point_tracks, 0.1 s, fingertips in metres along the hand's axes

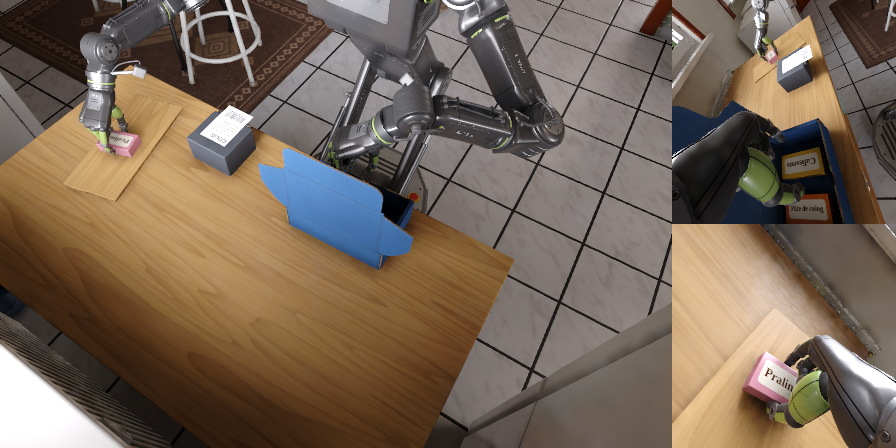R -554 -212 1168, 0 52 85, -27 82 -50, 32, tips 15 15 124, 15 79 125, 6 44 63, -10 41 57, -22 41 52. L 33 -126 965, 0 52 85, 98 19 -11, 42, tips 15 -7 124, 15 -85 126, 6 -43 74, -10 -40 66, -21 -39 59. Base. Camera 918, 0 -52 -85
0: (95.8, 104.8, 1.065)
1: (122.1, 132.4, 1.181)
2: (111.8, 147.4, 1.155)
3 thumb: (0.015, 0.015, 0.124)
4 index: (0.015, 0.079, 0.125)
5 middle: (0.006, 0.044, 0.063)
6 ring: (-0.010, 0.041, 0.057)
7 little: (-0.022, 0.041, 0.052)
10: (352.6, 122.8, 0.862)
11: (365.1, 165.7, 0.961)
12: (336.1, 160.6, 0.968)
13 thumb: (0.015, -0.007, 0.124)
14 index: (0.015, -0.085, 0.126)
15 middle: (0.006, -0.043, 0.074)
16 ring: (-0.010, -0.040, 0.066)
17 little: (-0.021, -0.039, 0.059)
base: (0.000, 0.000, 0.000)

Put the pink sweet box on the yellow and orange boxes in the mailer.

0: (95.3, 104.2, 1.063)
1: (120.2, 134.0, 1.174)
2: (112.9, 144.6, 1.156)
3 thumb: (0.015, 0.028, 0.122)
4 index: (0.016, 0.065, 0.124)
5 middle: (0.006, 0.045, 0.063)
7 little: (-0.021, 0.041, 0.051)
10: (352.8, 122.9, 0.862)
11: (365.1, 165.7, 0.961)
12: (336.3, 160.6, 0.968)
15 middle: (0.007, -0.043, 0.074)
17 little: (-0.022, -0.039, 0.059)
